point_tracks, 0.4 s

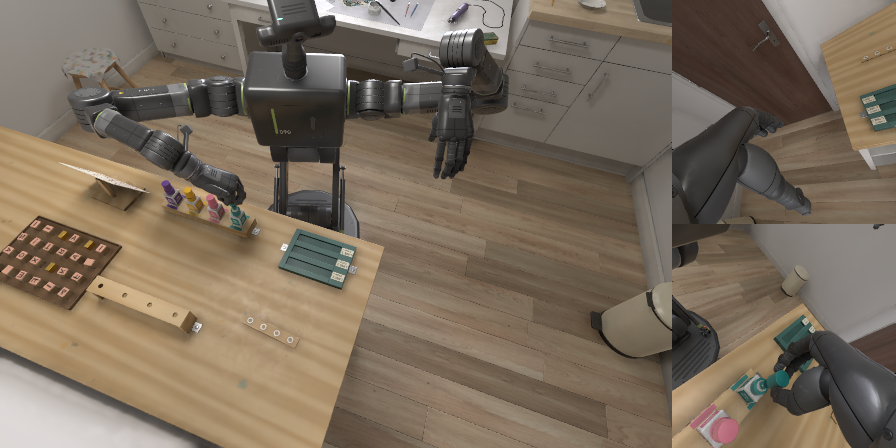R -292 -68 931, -3 55 83, 100 2 2, 15, tips 15 31 124, 24 62 125, 6 60 125, -10 43 56, -22 42 51. L 234 -162 789, -3 55 84, 1 -84 55, 96, tips 15 12 123, 21 -106 124, 4 -106 125, -13 -107 122, -28 -104 102. Base. Camera 901, 2 -55 -84
0: (218.3, 168.6, 0.831)
1: (223.4, 198.1, 0.931)
2: (236.0, 198.4, 0.932)
3: (0.015, 0.031, 0.124)
4: (0.024, 0.062, 0.125)
5: (0.006, 0.060, 0.125)
6: (-0.010, 0.043, 0.056)
7: (-0.022, 0.042, 0.051)
10: (450.8, 111.7, 0.689)
11: (431.1, 136.6, 0.821)
12: (438.6, 172.5, 0.758)
13: (0.015, 0.012, 0.123)
14: (0.021, -0.106, 0.124)
15: (0.004, -0.106, 0.125)
16: (-0.013, -0.107, 0.122)
17: (-0.028, -0.104, 0.102)
base: (0.000, 0.000, 0.000)

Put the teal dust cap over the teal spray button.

0: (218.9, 169.9, 0.838)
1: (226.5, 199.1, 0.938)
2: (233.7, 199.2, 0.939)
3: (0.016, 0.046, 0.120)
4: (0.023, 0.055, 0.123)
5: (0.006, 0.054, 0.123)
7: (-0.022, 0.042, 0.050)
10: (450.6, 111.5, 0.689)
11: (431.0, 136.6, 0.821)
12: (438.5, 172.4, 0.757)
